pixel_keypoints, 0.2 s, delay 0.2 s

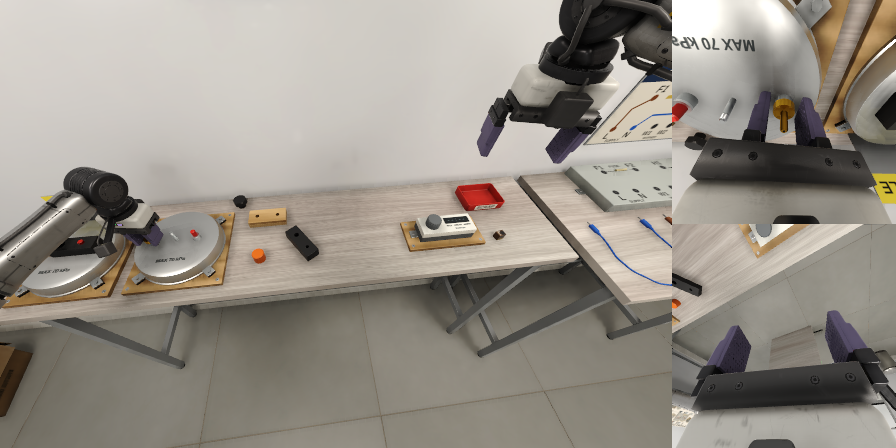R 284 -119 383, 0 62 78, 99 13 -10, 94. L -482 34 639, 0 63 78, -100 -2 2, 33. Base. Camera 593, 0 -62 -78

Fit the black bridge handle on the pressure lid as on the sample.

L276464480297513483321514483 B500500500
